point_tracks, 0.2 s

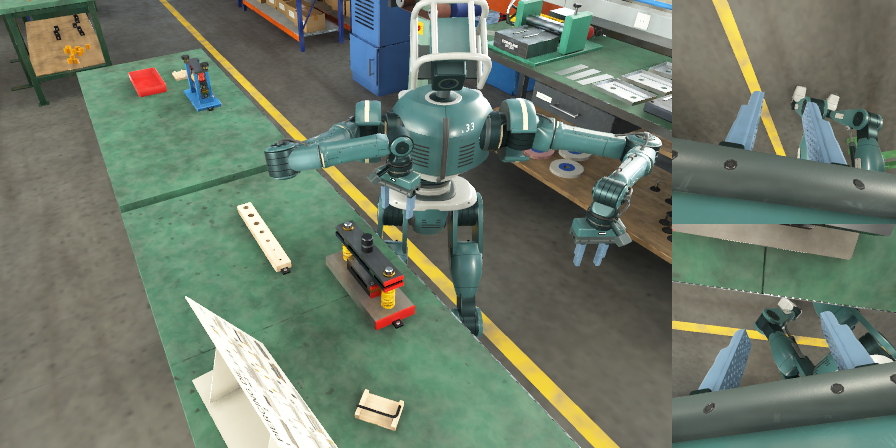R 169 -43 1460, 4 79 61, -75 -38 54, 70. L 643 93 1352, 4 80 61, -100 1 4, 40. Base. Camera 1067, -4 -79 -61
0: (397.7, 170.4, 1.387)
1: (409.8, 213.5, 1.435)
2: (383.4, 201.6, 1.484)
10: (598.9, 221.8, 1.279)
11: (574.5, 259.4, 1.353)
12: (598.3, 259.1, 1.350)
base: (0.000, 0.000, 0.000)

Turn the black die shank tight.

done
